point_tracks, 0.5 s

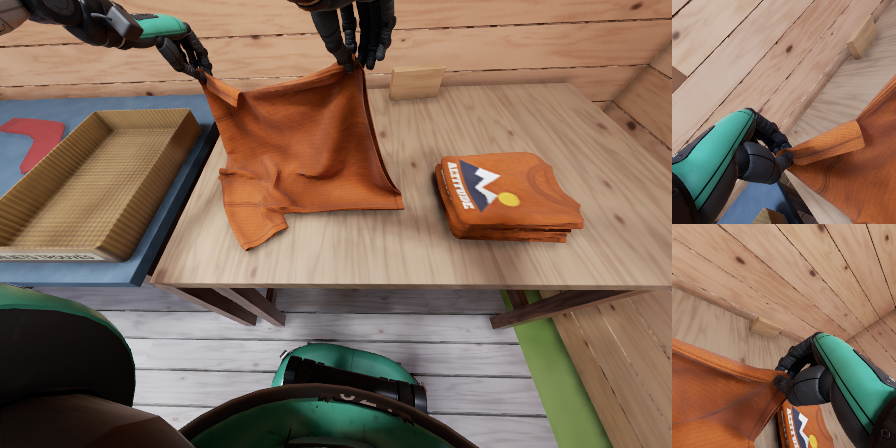R 22 -234 326, 23 31 92, 42 -89 19, 0, tips 17 46 122, 22 60 126, 4 56 124, -12 53 122, -27 55 109. L -290 -322 485, 13 26 96, -42 89 -18, 0, tips 16 -46 122, 19 -60 125, 4 -56 125, -12 -53 121, -28 -55 109. Base. Head 11 46. Camera 1218, -4 -54 -84
0: (329.1, -58.8, 0.215)
1: (347.3, 67.6, 0.324)
2: (352.8, 57.3, 0.328)
3: (0.017, 0.046, 0.122)
4: (0.022, 0.060, 0.126)
5: (0.004, 0.056, 0.124)
6: (-0.012, 0.053, 0.122)
7: (-0.027, 0.055, 0.109)
10: (150.1, 9.7, 0.371)
11: (198.8, 78.1, 0.484)
12: (203.7, 71.0, 0.487)
13: (0.016, -0.046, 0.122)
14: (0.019, -0.060, 0.125)
15: (0.004, -0.056, 0.125)
16: (-0.012, -0.053, 0.121)
17: (-0.028, -0.055, 0.109)
base: (0.000, 0.000, 0.000)
head: (0.200, 0.801)

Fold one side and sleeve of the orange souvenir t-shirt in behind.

0: (328.0, -56.5, 0.218)
1: (347.2, 68.0, 0.326)
2: (352.8, 57.7, 0.330)
3: (0.019, 0.070, 0.109)
4: (0.020, 0.042, 0.118)
5: (0.004, 0.050, 0.121)
6: (-0.012, 0.054, 0.122)
10: (154.3, 11.7, 0.376)
11: (202.0, 78.8, 0.489)
12: (206.8, 71.8, 0.493)
13: (0.019, -0.068, 0.110)
14: (0.020, -0.042, 0.119)
15: (0.004, -0.049, 0.121)
